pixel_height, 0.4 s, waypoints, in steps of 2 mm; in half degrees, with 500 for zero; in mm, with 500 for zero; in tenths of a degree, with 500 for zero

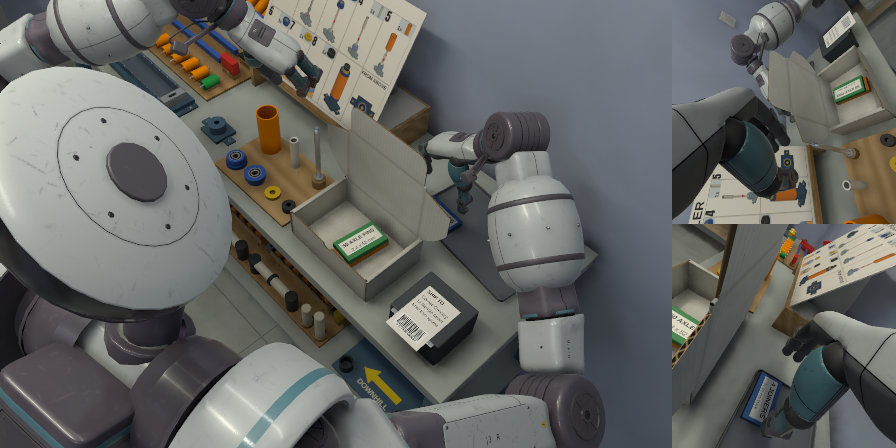R 212 937 819, 1 100 0, -59 0 81, 100, tips 21 -2 153, 30 118 155, 6 118 155. L -92 755 926, 20 91 37, -89 0 45, 36, tips 21 -30 153, 30 -86 154, 6 -86 154. Base. Camera 1895, 0 79 61, 100 0 0

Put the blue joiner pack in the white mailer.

R441210442500500500499t500500500i500500500m500500500 L288081570500500500501t500500500i500500500m500501500 B500500500
